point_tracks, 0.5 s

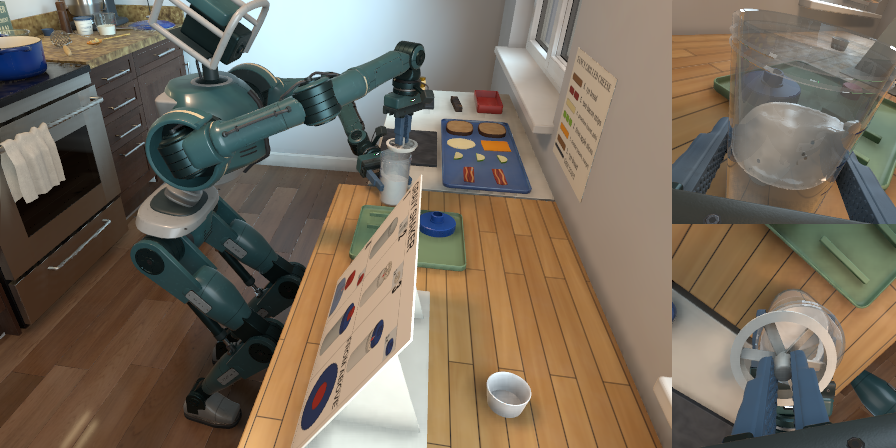R 171 -221 1273, -1 86 51, -74 34 -58, 12. L 158 -111 1328, 42 63 -66, -90 22 -36, 77. Base. Camera 643, 1 -86 -52
0: (404.7, 91.6, 1.212)
1: (404.9, 136.2, 1.283)
2: (396.7, 139.2, 1.264)
10: (372.5, 157.9, 1.407)
11: (377.7, 185.4, 1.311)
12: (408.5, 178.4, 1.346)
base: (0.000, 0.000, 0.000)

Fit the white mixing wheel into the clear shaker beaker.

0: (405.1, 92.2, 1.214)
1: (403.9, 137.2, 1.281)
2: (398.7, 139.1, 1.269)
10: (372.5, 158.3, 1.409)
11: (379.3, 185.6, 1.315)
12: (406.9, 179.6, 1.347)
